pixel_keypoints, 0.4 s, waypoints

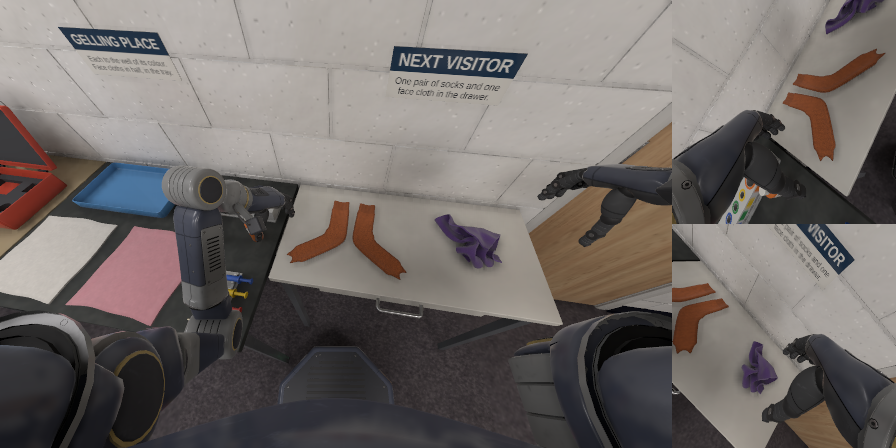R 424 -16 420, 0 58 82, -12 -81 57, 90, tips 15 -6 124, 21 99 125, 4 100 125, -12 100 122, -28 100 105. L -156 1 583, -7 57 82, -63 60 -48, 91, tips 15 6 124, 21 -99 125, 4 -100 125, -12 -100 122, -28 -100 104. Base. Head 0 55. Camera 1459, 0 -57 -82

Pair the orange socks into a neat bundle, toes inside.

R690404699664489696640452623t500521500i500480500m500480500r500480500l500486505 L434458537429511560456495506t500480500i500520500m500519500r500520500l500514505 B499500500
